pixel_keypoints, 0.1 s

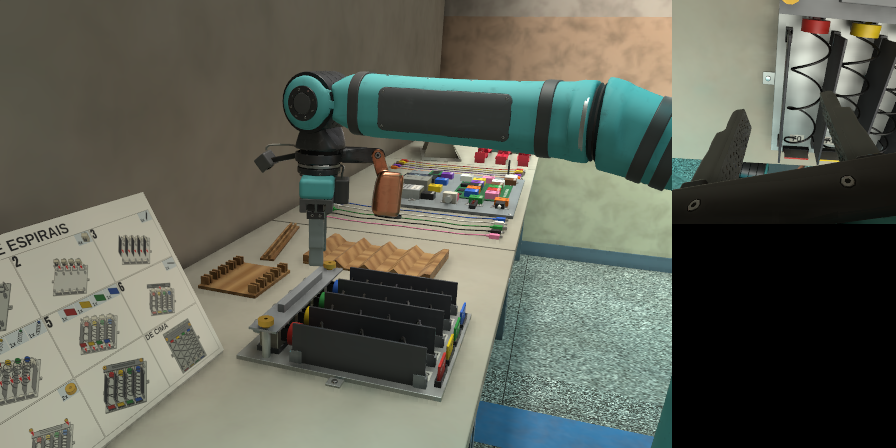R -28 40 915, -2 96 28, 4 -27 96, 60. Base. Camera 1348, 2 -96 -27

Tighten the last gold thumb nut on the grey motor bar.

done
